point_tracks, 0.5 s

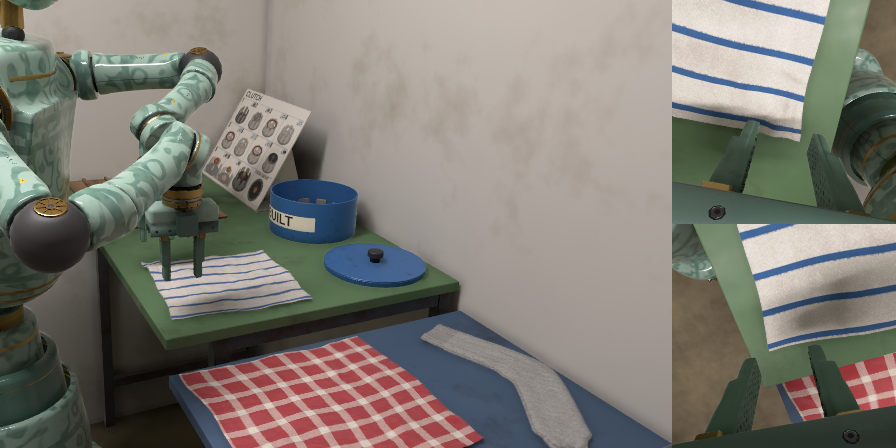R -260 80 1123, -7 94 32, 90 -8 43, 42. L -350 19 1300, -7 95 32, -90 7 -43, 42. Base. Camera 537, 7 -94 -32
0: (181.0, 202.4, 1.085)
1: (162.9, 272.1, 1.110)
2: (199.2, 268.1, 1.137)
10: (155.5, 173.5, 1.262)
11: (139.9, 234.2, 1.286)
12: (172.3, 231.6, 1.313)
base: (0.000, 0.000, 0.000)

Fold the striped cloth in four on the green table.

0: (177.1, 220.2, 1.097)
1: (160.9, 288.9, 1.124)
2: (196.7, 283.6, 1.151)
10: (152.4, 188.6, 1.270)
11: (138.6, 248.8, 1.297)
12: (170.6, 245.1, 1.324)
